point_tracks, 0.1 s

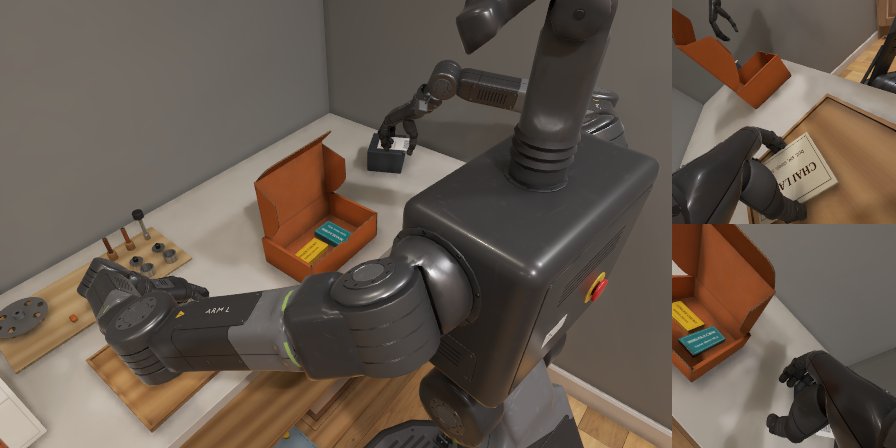R 164 -200 1193, 7 76 65, -88 -26 40, 47, tips 15 16 124, 21 77 126, 4 78 126, -12 79 122, -27 81 109. L -334 214 1008, 5 76 65, -75 46 -48, 80, tips 15 0 125, 23 -95 126, 6 -96 125, -10 -40 59, -21 -39 54. Base. Camera 1639, -5 -76 -64
0: (398.3, 104.8, 1.116)
1: (409.2, 149.6, 1.180)
2: (385.6, 144.6, 1.207)
3: (0.015, 0.016, 0.124)
4: (0.021, 0.077, 0.126)
5: (0.004, 0.078, 0.126)
6: (-0.012, 0.079, 0.122)
7: (-0.027, 0.081, 0.109)
10: (169.7, 282.4, 0.931)
11: (164.1, 331.8, 0.984)
12: (205.0, 306.7, 1.032)
13: (0.015, 0.000, 0.125)
14: (0.023, -0.095, 0.126)
15: (0.006, -0.096, 0.125)
16: (-0.010, -0.040, 0.059)
17: (-0.021, -0.039, 0.054)
base: (0.000, 0.000, 0.000)

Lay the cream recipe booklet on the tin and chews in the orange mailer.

0: (398.2, 104.8, 1.116)
1: (409.2, 149.7, 1.180)
2: (385.4, 144.6, 1.207)
3: (0.015, 0.016, 0.125)
6: (-0.012, 0.078, 0.122)
10: (168.3, 280.3, 0.925)
11: (165.8, 328.2, 0.981)
12: (200.6, 307.1, 1.022)
13: (0.016, -0.015, 0.126)
14: (0.023, -0.086, 0.127)
15: (0.006, -0.088, 0.125)
16: (-0.010, -0.041, 0.058)
17: (-0.021, -0.040, 0.052)
